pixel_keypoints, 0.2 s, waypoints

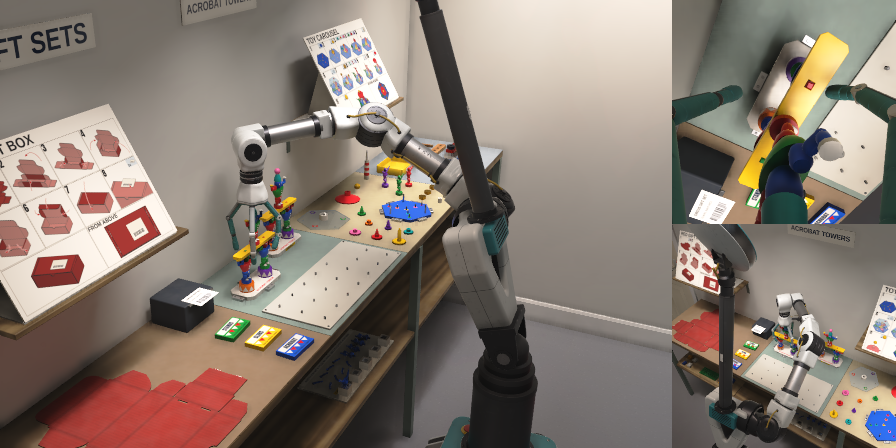R -220 72 2069, 0 91 41, 89 18 -41, 104, tips 0 -58 200, 51 29 199, -51 29 199. Camera 1002, 0 -91 -40

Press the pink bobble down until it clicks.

R416464495397519496439533494t500500500i500500500m500501500
